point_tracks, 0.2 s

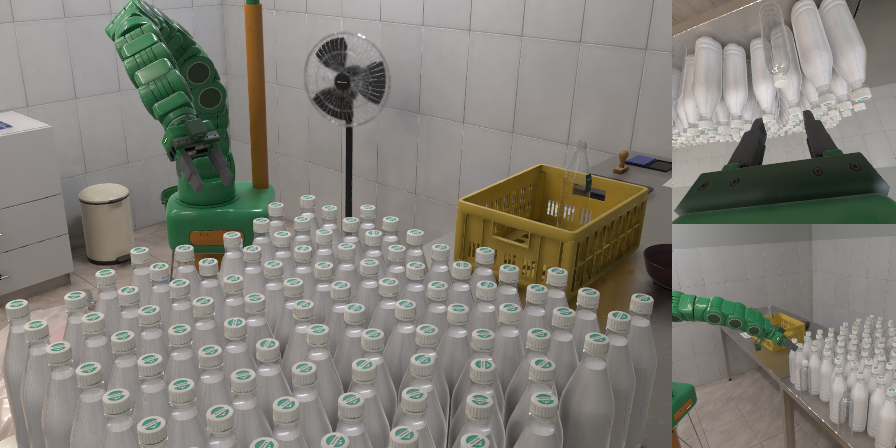R -236 -83 1371, 48 82 -30, 77 -24 59, 53. Camera 1606, 0 -93 -38
0: (184.6, 130.3, 1.407)
1: (194.2, 183.6, 1.350)
2: (227.7, 175.7, 1.392)

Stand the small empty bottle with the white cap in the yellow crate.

0: (189.7, 143.0, 1.405)
1: (200.0, 196.8, 1.348)
2: (232.4, 188.8, 1.389)
